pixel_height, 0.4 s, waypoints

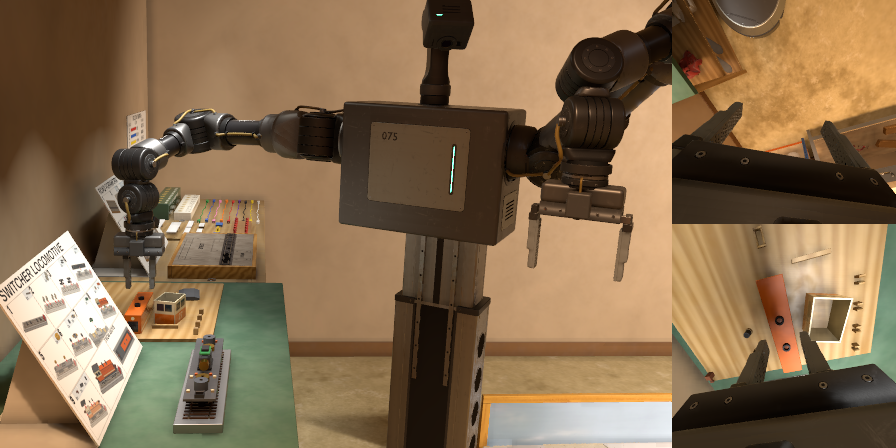R -448 502 1591, 0 100 0, 100 0 10, 44. L 361 256 981, 0 100 0, 89 0 -45, 110. Base. Camera 605, 1 21 98, 100 -4 0

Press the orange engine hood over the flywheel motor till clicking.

R139284098500500500500 L574265349 B500500500
